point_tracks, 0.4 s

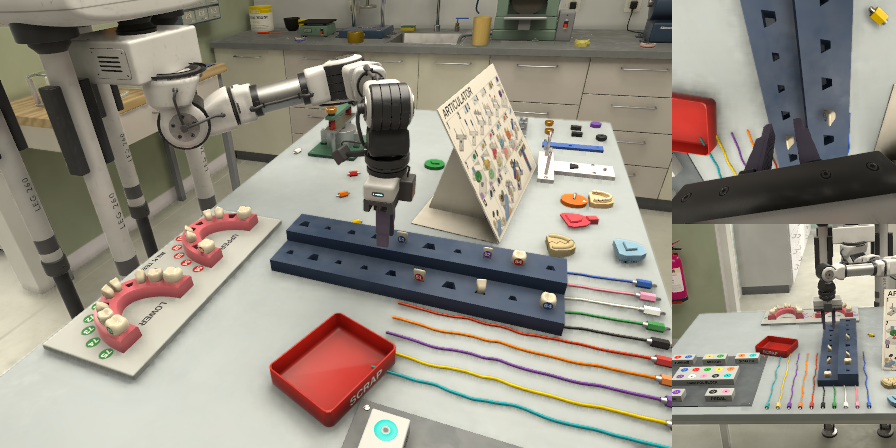R 85 17 780, 4 85 53, 32 -51 80, 27. Base. Camera 531, -5 -85 -52
0: (385.7, 169.8, 0.716)
1: (381.1, 240.3, 0.761)
2: (387.5, 226.1, 0.798)
base: (0.000, 0.000, 0.000)

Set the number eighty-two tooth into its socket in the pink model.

0: (449.2, 166.4, 0.716)
1: (441.1, 237.3, 0.760)
2: (445.4, 223.3, 0.797)
